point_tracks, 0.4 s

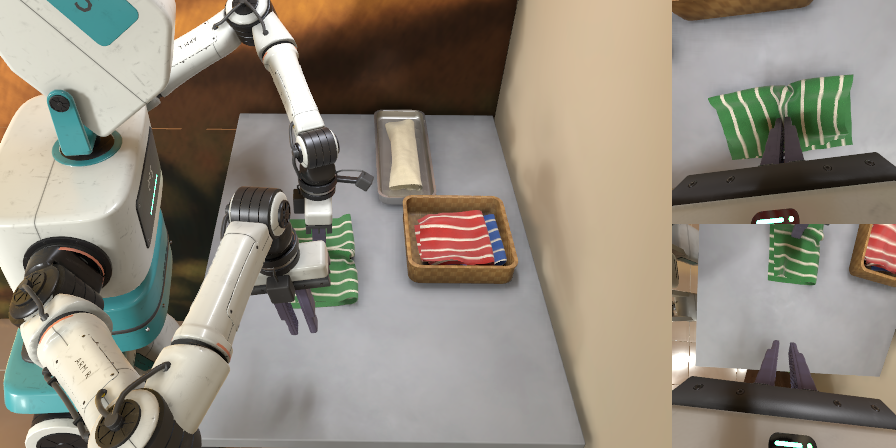R -51 152 1001, 17 65 74, 99 -13 -12, 19. L -32 60 1286, 0 73 69, 4 69 -73, 3. Base. Camera 938, 0 -73 -68
0: (284.0, 276.6, 0.912)
1: (289.7, 323.9, 1.003)
2: (314.3, 321.2, 0.999)
10: (317.5, 207.9, 1.203)
11: (318.7, 257.6, 1.277)
12: (318.5, 249.1, 1.294)
base: (0.000, 0.000, 0.000)

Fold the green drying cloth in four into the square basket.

0: (284.0, 276.5, 0.912)
1: (289.7, 323.8, 1.004)
2: (314.3, 321.0, 0.999)
10: (317.5, 207.0, 1.201)
11: (318.6, 256.0, 1.276)
12: (318.4, 248.7, 1.291)
